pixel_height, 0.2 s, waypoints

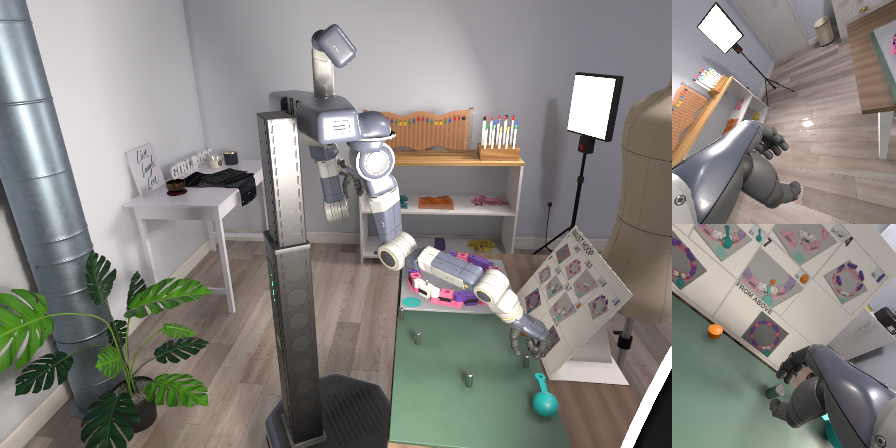R 472 793 984, 0 100 0, 99 0 -11, 30, tips 15 24 124, 24 69 125, 7 69 125, -10 40 66, -22 39 60. L 50 637 1883, 0 100 0, -91 0 -42, 49, tips 15 -15 124, 21 -79 125, 4 -79 125, -12 -79 122, -28 -81 109. Base. Camera 849, -2 38 93, 100 4 0

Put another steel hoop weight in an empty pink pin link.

R526353050500500500501t500500500i500501500m500500500r500500499l500500500 L353193212500500500501t500501500i500500500m500500500r500500500l500500500 B500500500
